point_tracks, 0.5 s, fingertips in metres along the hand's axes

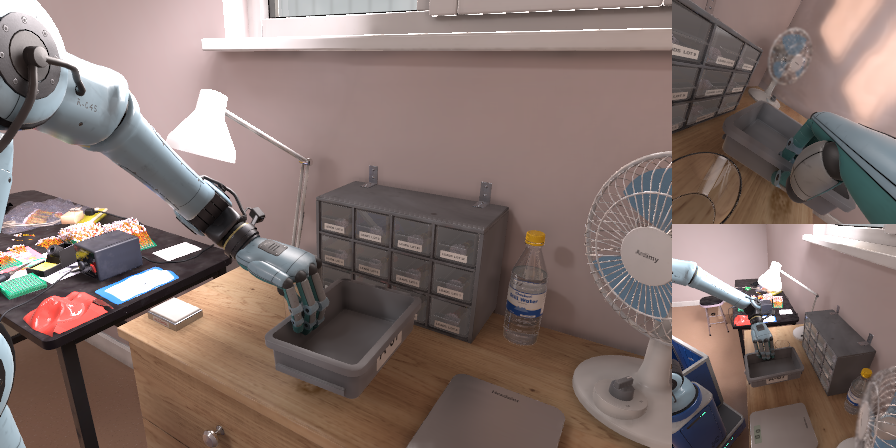R -38 157 794, 32 91 26, 84 -15 -52, 0, tips 18 43 147, 26 58 149, 4 57 148, -14 57 145, -32 59 130. Camera 518, 0 -94 -35
0: (288.2, 252.3, 0.762)
1: (307.8, 315.7, 0.799)
2: (317.4, 315.2, 0.788)
3 thumb: (0.018, 0.043, 0.147)
4 index: (0.026, 0.058, 0.149)
5 middle: (0.004, 0.057, 0.148)
6 ring: (-0.014, 0.057, 0.145)
7 little: (-0.032, 0.059, 0.130)

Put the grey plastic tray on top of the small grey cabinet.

0: (284.7, 174.9, 0.706)
1: (307.0, 245.1, 0.749)
2: (318.3, 242.4, 0.742)
3 thumb: (0.022, 0.078, 0.131)
4 index: (0.022, 0.035, 0.138)
5 middle: (0.006, 0.049, 0.143)
6 ring: (-0.014, 0.054, 0.143)
